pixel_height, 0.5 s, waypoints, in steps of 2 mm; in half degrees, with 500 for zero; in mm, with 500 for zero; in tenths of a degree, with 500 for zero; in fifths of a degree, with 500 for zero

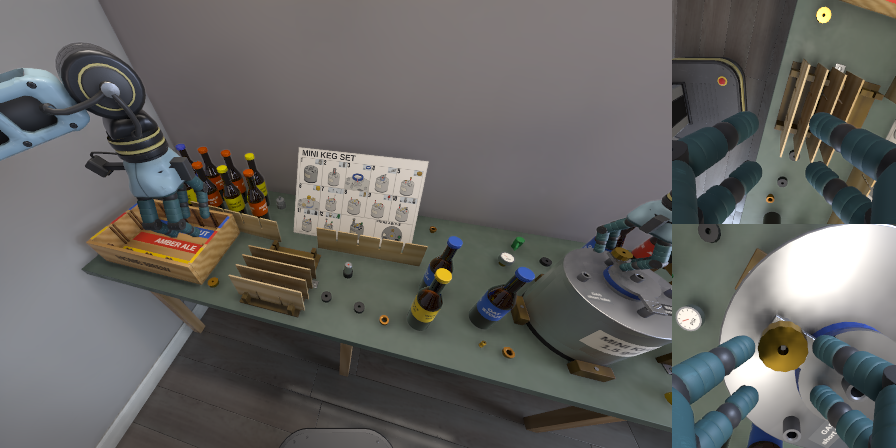R 617 415 319, 0 100 0, 33 0 -94, 35, tips 19 -25 131, 19 25 131, -19 25 131, -19 -25 131. L -264 297 303, 0 100 0, 0 0 100, 30, tips 18 23 131, 19 -23 131, -19 -23 131, -19 23 131. Base. Head 0 45. Camera 1369, 0 71 70, 100 0 0

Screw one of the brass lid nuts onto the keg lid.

R631258477501352500499t500500500i500500500m500500500r500501500 L187220536500500500501t500500500i500501500m500500500r500501500 B500500500
